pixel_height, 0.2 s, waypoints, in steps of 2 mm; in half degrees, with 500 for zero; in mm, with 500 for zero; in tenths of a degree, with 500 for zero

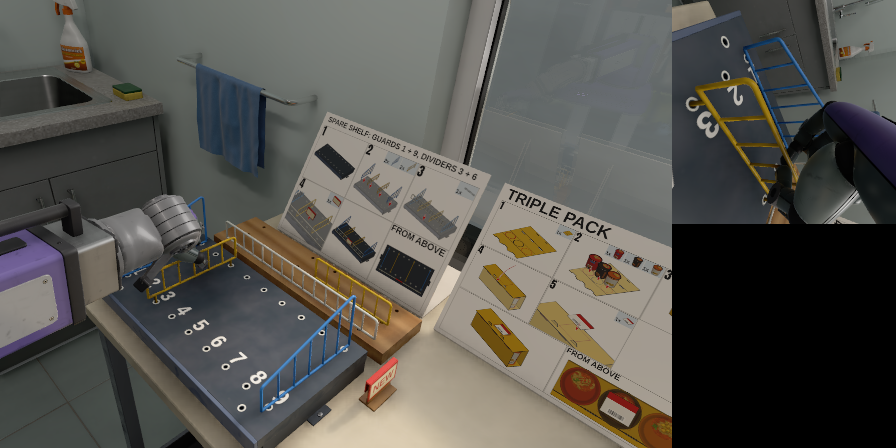R -209 535 709, 39 82 42, -71 -2 70, 0, tips 18 40 104, 20 53 103, 7 33 70, -8 29 64, -17 31 57. Base. Camera 1474, 4 53 85, 100 -8 0

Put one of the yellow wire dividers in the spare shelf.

R198262465t501505498i501496497m500500501r500500498l501500501
